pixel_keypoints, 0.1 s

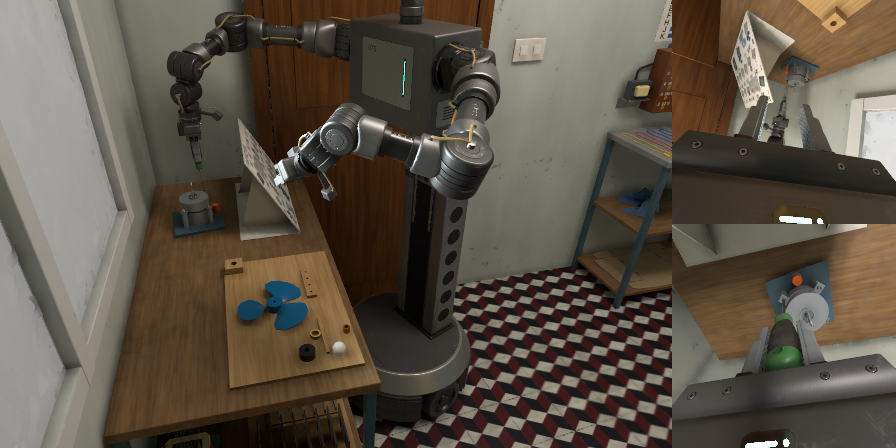R -449 -221 1577, 1 86 52, 27 50 -83, 33. L -117 -111 1183, -44 20 88, -82 30 -48, 40. Base. Camera 842, -2 -86 -52

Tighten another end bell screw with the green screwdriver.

R354341497358392491364397503 L470408500440436500462426500 B500500500
